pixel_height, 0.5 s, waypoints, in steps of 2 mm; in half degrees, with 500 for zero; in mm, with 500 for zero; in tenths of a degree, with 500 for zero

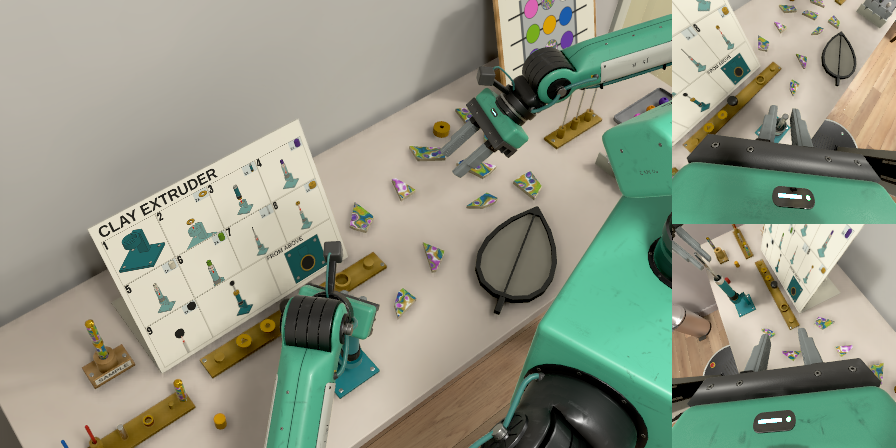R 203 990 948, -68 70 -23, -33 -1 94, 41. L 23 1036 689, 25 71 65, 93 0 -36, 20. Base. Camera 2044, 0 78 63, 100 0 0

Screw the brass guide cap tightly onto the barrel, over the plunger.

R454159527500500500500 L349289519500500499500 B500500500
